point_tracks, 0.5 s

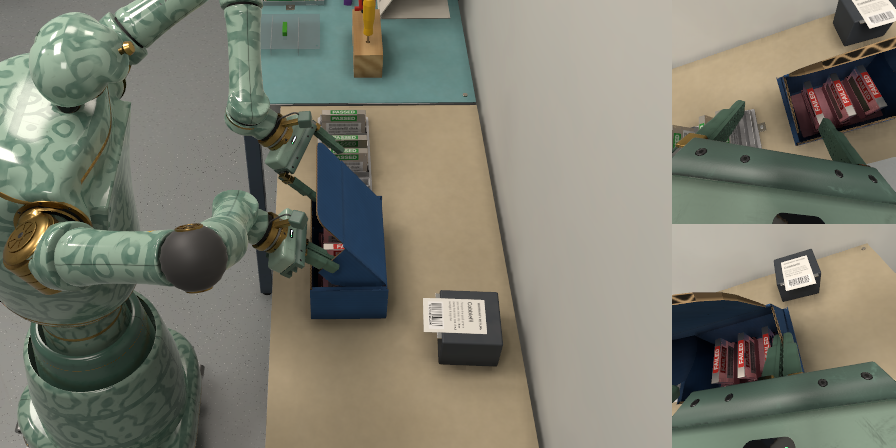R -9 72 1559, 78 41 46, -3 77 -64, 2. L -20 -103 1704, 70 52 49, -39 85 -35, 104. Base. Camera 1375, 0 -66 -75
0: (276.1, 236.0, 1.503)
1: (330.3, 258.0, 1.566)
2: (330.0, 267.7, 1.552)
10: (280.6, 136.7, 1.646)
11: (312.6, 197.5, 1.683)
12: (337.1, 145.4, 1.726)
base: (0.000, 0.000, 0.000)

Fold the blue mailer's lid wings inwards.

0: (276.5, 236.5, 1.503)
1: (330.7, 259.2, 1.565)
2: (330.3, 268.0, 1.553)
10: (281.9, 132.7, 1.661)
11: (307.6, 195.7, 1.699)
12: (345.6, 146.7, 1.711)
